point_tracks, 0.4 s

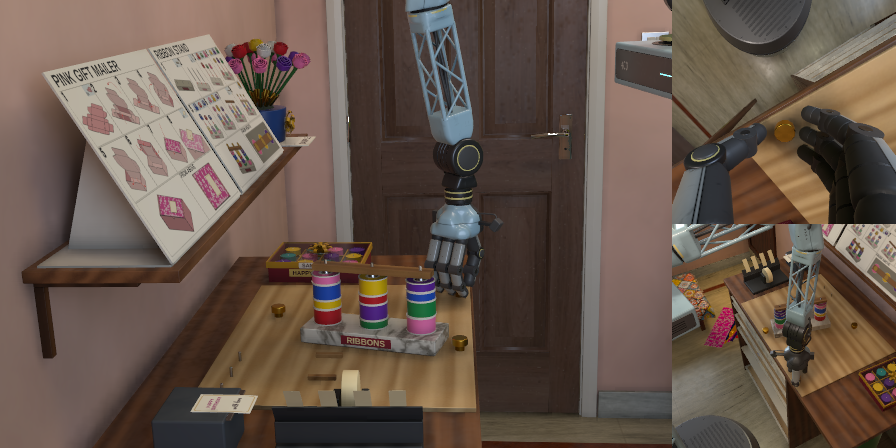R 269 124 2018, 5 97 25, -65 22 -72, 44, tips 0 -36 176, 30 31 178, 0 31 178, -30 31 178. Camera 680, -4 -97 -25
0: (458.0, 226.7, 1.989)
1: (466.9, 276.4, 2.041)
2: (450.5, 284.0, 1.995)
3: (0.000, -0.036, 0.176)
4: (0.030, 0.031, 0.178)
5: (0.000, 0.031, 0.178)
6: (-0.030, 0.031, 0.178)

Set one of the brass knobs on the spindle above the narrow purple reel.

0: (458.1, 229.7, 1.989)
1: (462.8, 281.2, 2.030)
2: (454.8, 285.0, 2.008)
3: (0.000, -0.024, 0.176)
4: (0.030, 0.021, 0.178)
5: (0.000, 0.022, 0.179)
6: (-0.030, 0.022, 0.178)
